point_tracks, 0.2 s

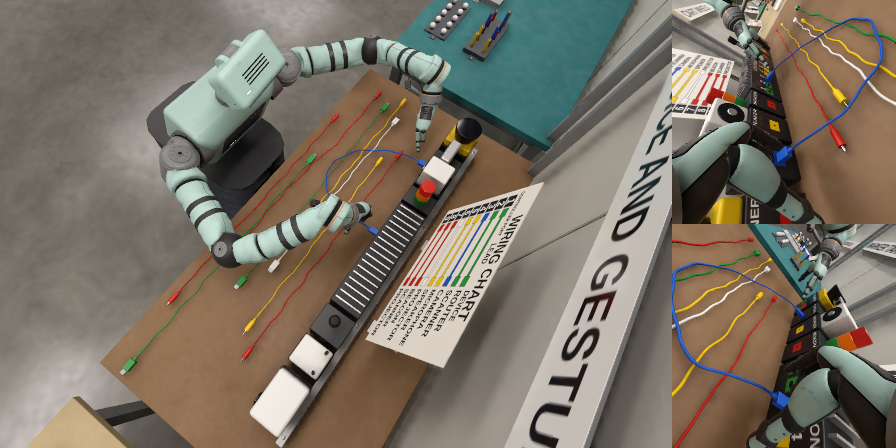R 66 -6 1014, 4 48 88, 77 -57 28, 54, tips 12 -6 105, 14 86 105, 5 37 71. L 276 -281 1137, 17 41 90, 27 -89 36, 61, tips 13 11 103, 13 -88 104, 5 -37 62. Base. Camera 1025, 6 -37 -93
0: (358.6, 198.7, 0.909)
1: (347.9, 228.4, 1.004)
2: (367.3, 213.7, 1.024)
3: (0.012, -0.006, 0.105)
4: (0.014, 0.086, 0.105)
5: (0.005, 0.037, 0.071)
10: (422.1, 110.5, 1.029)
11: (422.3, 126.4, 1.151)
12: (417.8, 146.5, 1.122)
13: (0.013, 0.011, 0.103)
14: (0.013, -0.088, 0.104)
15: (0.005, -0.037, 0.062)
base: (0.000, 0.000, 0.000)

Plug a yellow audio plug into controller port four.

0: (358.6, 198.8, 0.909)
1: (347.2, 229.0, 1.003)
2: (368.0, 213.2, 1.025)
3: (0.013, -0.011, 0.104)
4: (0.013, 0.089, 0.104)
5: (0.005, 0.035, 0.065)
10: (422.1, 110.5, 1.029)
11: (422.3, 126.5, 1.151)
12: (417.8, 146.4, 1.122)
13: (0.013, 0.010, 0.103)
14: (0.012, -0.089, 0.104)
